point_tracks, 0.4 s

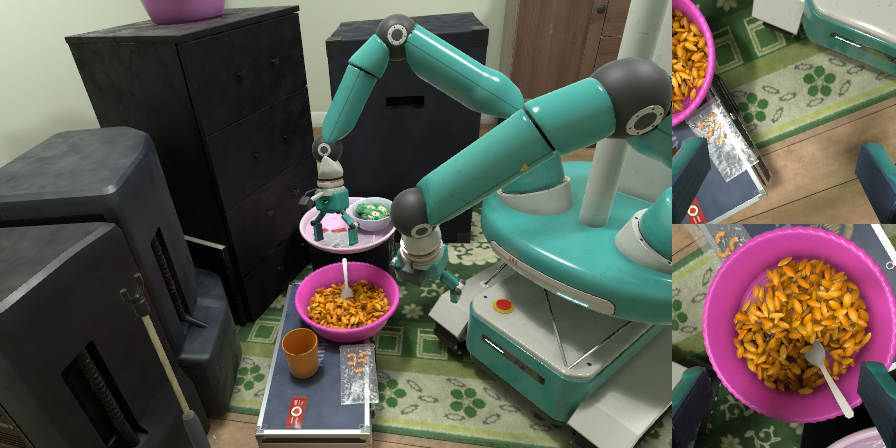R 0 47 1081, 9 97 23, -79 -7 60, 96. L 173 117 809, 25 57 78, 82 31 -49, 96. Camera 955, -9 -85 -53
0: (330.6, 194.5, 1.054)
1: (354.1, 243.9, 1.046)
2: (317.3, 239.5, 1.116)
10: (421.5, 252.2, 0.715)
11: (457.1, 297.5, 0.780)
12: (400.0, 274.1, 0.837)

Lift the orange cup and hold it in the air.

0: (315.4, 226.6, 1.034)
1: (339.2, 277.4, 1.014)
2: (296.3, 275.5, 1.063)
10: (405.2, 273.0, 0.726)
11: (441.0, 295.8, 0.816)
12: (382.7, 278.5, 0.854)
